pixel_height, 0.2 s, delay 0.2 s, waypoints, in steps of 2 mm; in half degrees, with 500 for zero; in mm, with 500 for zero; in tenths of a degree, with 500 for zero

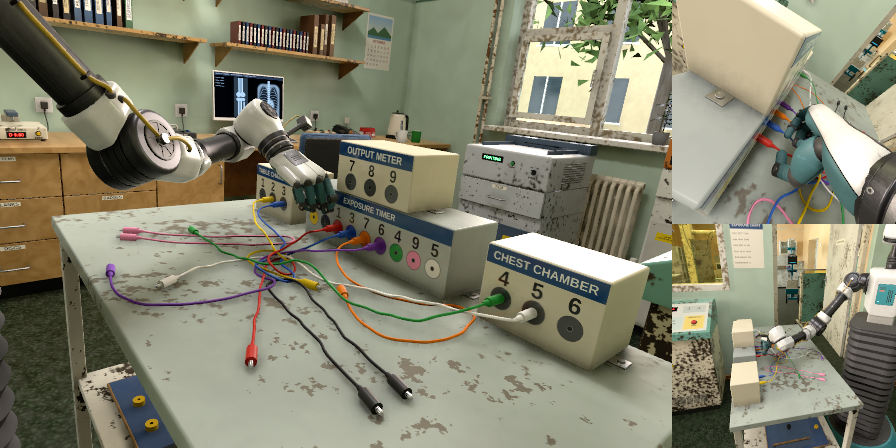R -16 236 885, 27 96 5, 68 -16 -72, 10, tips 18 29 106, 17 65 108, 6 43 74, -10 40 66, -21 39 60. Base. Camera 1109, 2 27 96, 100 -8 0

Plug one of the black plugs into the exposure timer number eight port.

R306213439480450540501t499499500i500501499m500500500r500500499l500500500 B501500500
